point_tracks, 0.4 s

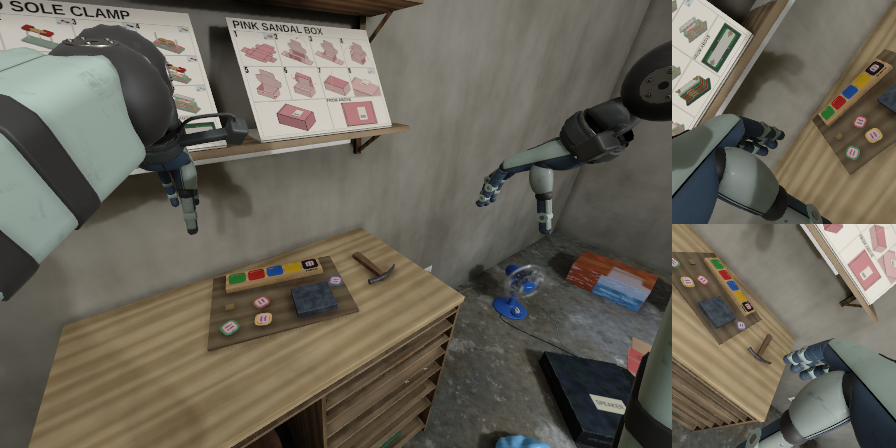R 261 -17 411, 0 88 48, -42 -43 80, 81, tips 13 -10 103, 18 89 104, 3 90 105, -11 90 102. L -210 -17 402, 0 88 47, 43 43 -80, 81, tips 13 10 103, 18 -89 104, 3 -89 105, -11 -90 102. Base. Head -25 28. Camera 622, 0 -88 -47
0: (538.4, 127.3, 0.354)
1: (545.0, 226.4, 0.371)
2: (481.6, 199.2, 0.451)
3: (0.013, -0.010, 0.103)
4: (0.018, 0.089, 0.104)
5: (0.003, 0.090, 0.105)
6: (-0.011, 0.090, 0.102)
10: (166.9, 124.6, 0.345)
11: (191.1, 226.3, 0.362)
12: (190.3, 198.7, 0.442)
13: (0.013, 0.010, 0.103)
14: (0.018, -0.089, 0.104)
15: (0.003, -0.089, 0.105)
16: (-0.011, -0.090, 0.102)
base: (0.000, 0.000, 0.000)
head: (-0.441, 0.495)

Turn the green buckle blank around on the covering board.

0: (527.9, 127.7, 0.363)
1: (535.8, 224.5, 0.379)
2: (474.9, 198.7, 0.459)
10: (166.0, 126.9, 0.355)
11: (189.7, 225.8, 0.371)
12: (189.3, 199.4, 0.451)
base: (0.045, 0.011, -0.029)
